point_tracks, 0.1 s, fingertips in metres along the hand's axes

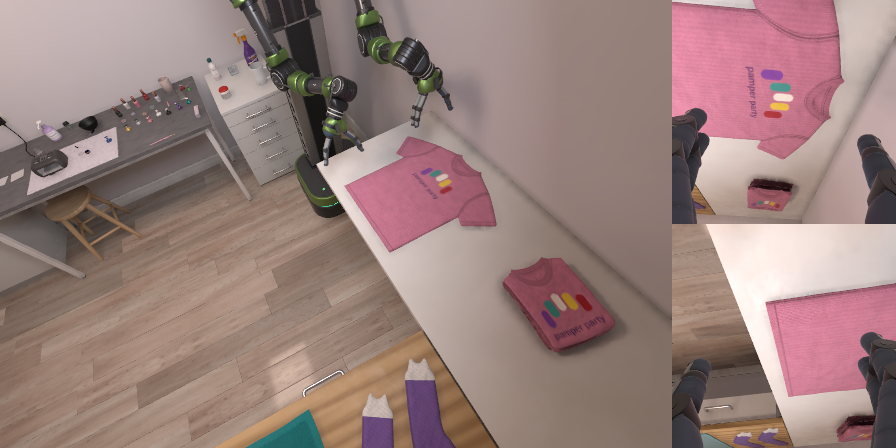R 28 -269 1193, 30 77 57, 91 -42 9, 126, tips 0 -75 146, 12 73 147, -12 73 147. L 348 -394 1108, 27 73 63, 89 -43 12, 126, tips 0 75 145, 12 -74 147, -12 -74 147. Base. Camera 1009, -15 -53 -83
0: (333.0, 124.3, 1.125)
1: (325.2, 161.1, 1.187)
2: (359.2, 146.2, 1.200)
3 thumb: (0.000, -0.075, 0.146)
4 index: (0.012, 0.073, 0.147)
5 middle: (-0.012, 0.073, 0.147)
10: (429.0, 79.4, 1.033)
11: (448.9, 105.7, 1.117)
12: (414.2, 121.5, 1.100)
13 thumb: (0.000, 0.075, 0.145)
14 index: (0.012, -0.074, 0.147)
15 middle: (-0.012, -0.074, 0.147)
base: (0.000, 0.000, 0.000)

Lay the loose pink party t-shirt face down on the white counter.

0: (333.1, 124.9, 1.122)
1: (327.8, 161.2, 1.183)
2: (356.9, 147.2, 1.201)
3 thumb: (0.000, -0.063, 0.146)
4 index: (0.012, 0.061, 0.147)
5 middle: (-0.012, 0.061, 0.147)
10: (428.7, 78.7, 1.037)
11: (446.7, 106.2, 1.118)
12: (415.1, 119.4, 1.107)
13 thumb: (0.000, 0.063, 0.146)
14 index: (0.012, -0.062, 0.147)
15 middle: (-0.012, -0.062, 0.147)
